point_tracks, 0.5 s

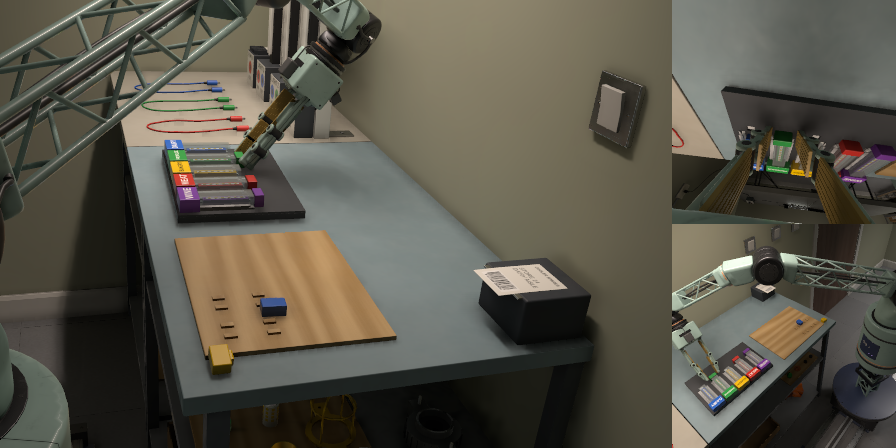R -182 -152 1570, -65 75 15, 28 42 -86, 48. Base. Camera 1438, 9 -91 -41
0: (284.7, 107.0, 1.552)
1: (245.6, 145.6, 1.600)
2: (251.5, 156.5, 1.541)
base: (0.000, 0.000, 0.000)

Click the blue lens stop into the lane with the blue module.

0: (289.1, 94.5, 1.500)
1: (248.4, 134.0, 1.553)
2: (256.1, 147.1, 1.487)
